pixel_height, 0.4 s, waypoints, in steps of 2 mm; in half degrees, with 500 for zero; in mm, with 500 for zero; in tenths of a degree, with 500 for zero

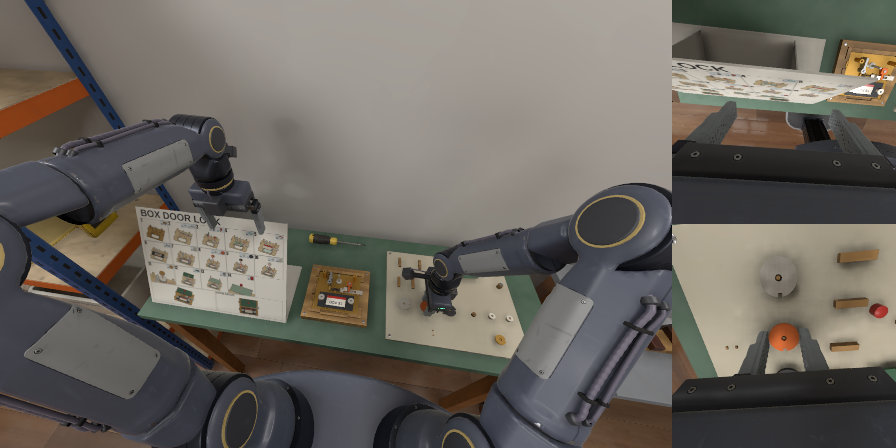R 267 701 313, 0 100 0, 14 0 99, 35. L -234 438 391, 0 100 0, 99 0 -14, 110. Base. Camera 1590, 0 74 67, 100 0 0

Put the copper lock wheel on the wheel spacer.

R428302452501500500491 L235225576 B500500501
